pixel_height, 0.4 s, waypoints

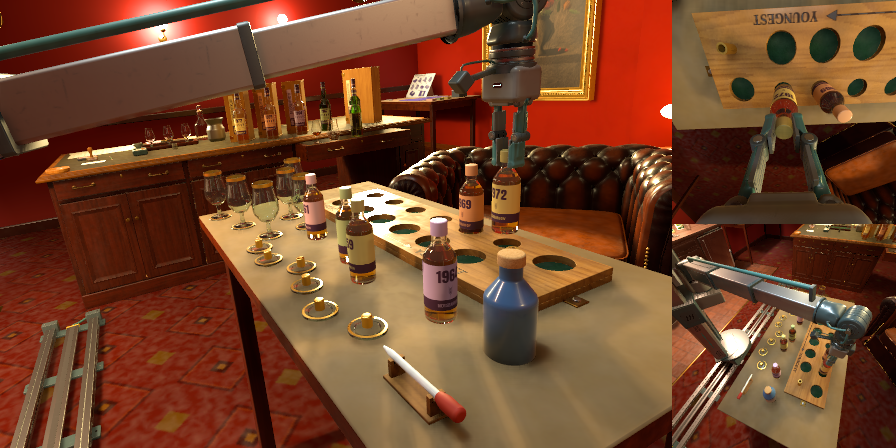R 259 141 689, -1 100 0, -43 0 90, 20. Base. Camera 309, -3 31 95, 100 9 0

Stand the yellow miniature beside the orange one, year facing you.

R509163156500500500480 B500500500
